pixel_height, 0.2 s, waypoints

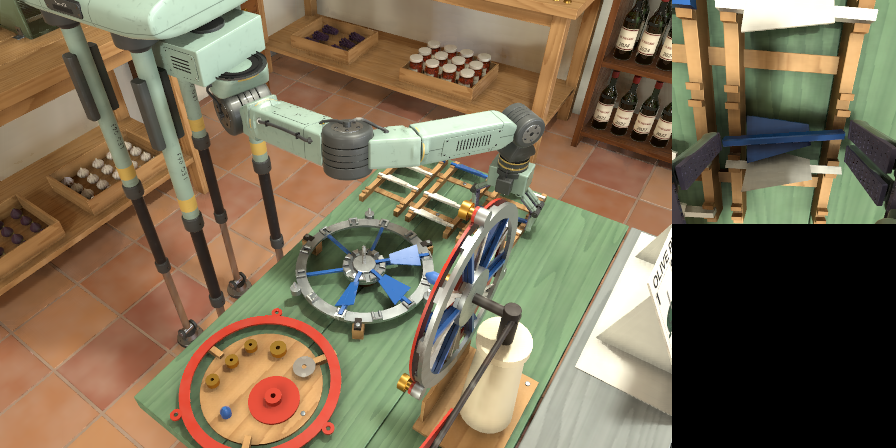R 340 885 937, 0 100 0, 84 0 -54, 120. Base. Camera 907, -3 69 72, 100 5 0

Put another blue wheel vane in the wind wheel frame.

R501214022500500500486
